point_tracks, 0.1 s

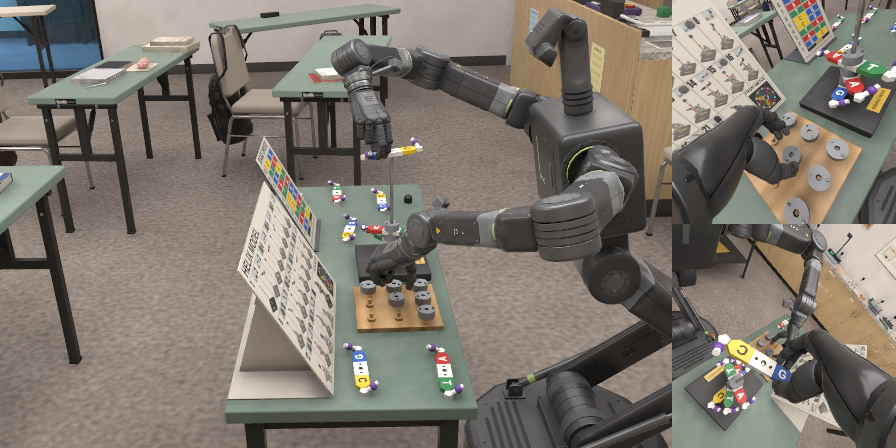R 96 -164 1628, 6 91 41, 34 37 -87, 20, tips 14 27 125, 23 63 125, 6 63 126, -10 43 56, -22 42 51. L 129 124 1550, 17 75 64, 88 18 -45, 44, tips 15 -17 124, 23 -76 126, 7 -77 126, -10 -41 66, -22 -39 60. Base. Camera 821, -3 -91 -41
0: (375.4, 98.3, 1.579)
1: (374.2, 148.0, 1.645)
2: (381.2, 153.0, 1.610)
3: (0.014, 0.027, 0.125)
4: (0.023, 0.063, 0.125)
5: (0.006, 0.063, 0.126)
6: (-0.010, 0.043, 0.056)
7: (-0.022, 0.042, 0.051)
10: (387.9, 239.9, 1.474)
11: (408.8, 284.0, 1.536)
12: (381.6, 277.7, 1.565)
13: (0.015, -0.017, 0.124)
14: (0.023, -0.076, 0.126)
15: (0.007, -0.077, 0.126)
16: (-0.010, -0.041, 0.066)
17: (-0.022, -0.039, 0.060)
base: (0.000, 0.000, 0.000)

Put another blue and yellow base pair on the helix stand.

0: (375.2, 100.0, 1.580)
1: (375.3, 150.4, 1.640)
2: (379.7, 153.6, 1.618)
3: (0.017, 0.050, 0.118)
4: (0.022, 0.052, 0.122)
5: (0.006, 0.051, 0.121)
6: (-0.010, 0.042, 0.057)
7: (-0.021, 0.041, 0.051)
10: (387.8, 239.9, 1.474)
11: (408.7, 284.0, 1.536)
12: (381.5, 277.7, 1.565)
16: (-0.010, -0.040, 0.066)
17: (-0.021, -0.039, 0.060)
